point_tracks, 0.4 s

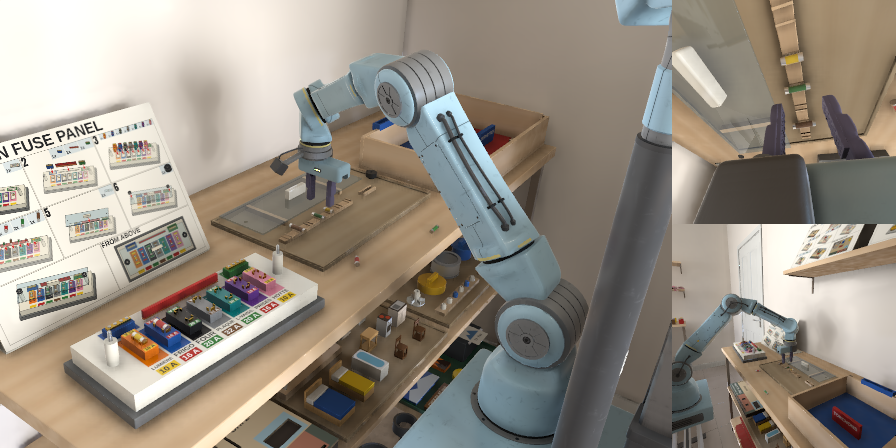R -48 -63 1420, -5 88 47, 81 31 -50, 39. Base. Camera 677, 5 -88 -47
0: (314.2, 139.3, 1.364)
1: (301.2, 189.2, 1.435)
2: (323.3, 197.2, 1.406)
base: (0.000, 0.000, 0.000)

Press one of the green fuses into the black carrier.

0: (314.0, 144.6, 1.369)
1: (301.0, 194.0, 1.440)
2: (323.1, 202.2, 1.411)
